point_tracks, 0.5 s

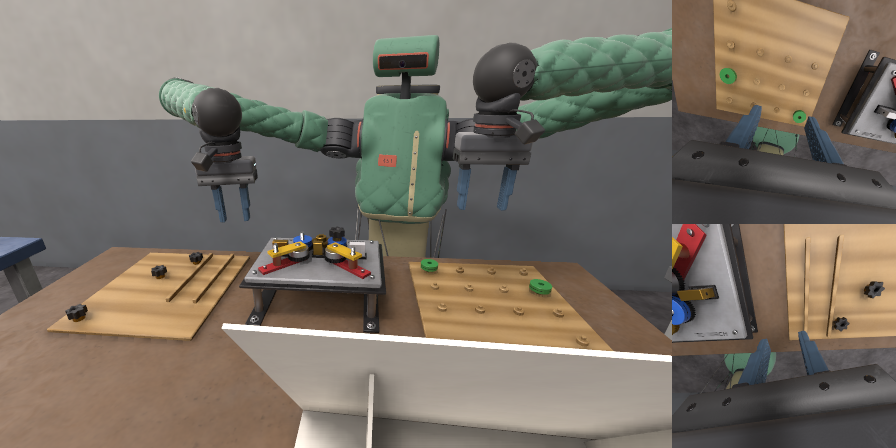R -217 -19 684, 3 92 38, -100 6 -6, 39. L 264 -39 575, 1 92 38, -100 -2 9, 60. Camera 376, -1 -92 -38
0: (224.4, 158.2, 0.638)
1: (247.6, 213.4, 0.686)
2: (219.7, 215.0, 0.683)
10: (492.7, 132.7, 0.529)
11: (458.4, 201.0, 0.579)
12: (504.2, 201.7, 0.571)

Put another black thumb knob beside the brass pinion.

0: (183.0, 179.3, 0.687)
1: (205.0, 226.2, 0.754)
2: (181.1, 234.7, 0.711)
10: (492.2, 132.6, 0.529)
11: (458.0, 200.9, 0.579)
12: (503.8, 201.6, 0.571)
